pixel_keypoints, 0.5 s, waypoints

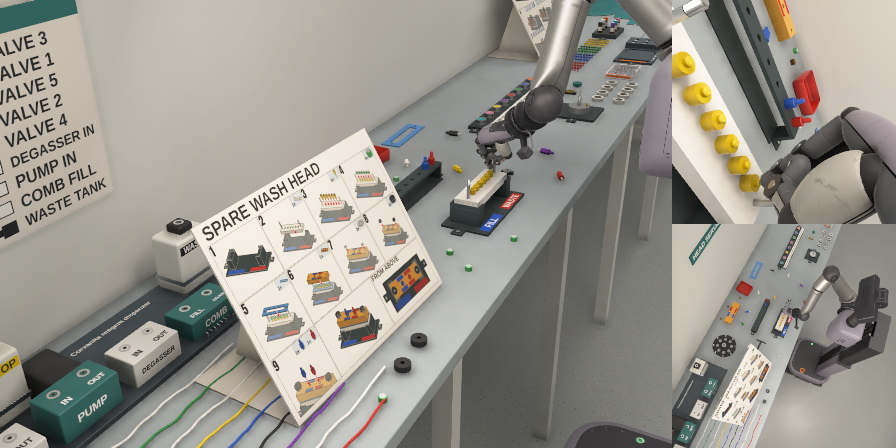R 320 -123 1582, 14 67 73, -86 -29 43, 0, tips 20 38 69, 14 40 105, 5 36 63, -8 33 57. Base. Camera 711, -5 -89 -45

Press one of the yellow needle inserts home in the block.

R652326513657405500648403501t499499499i500499500m500500499r500500499 B500500500
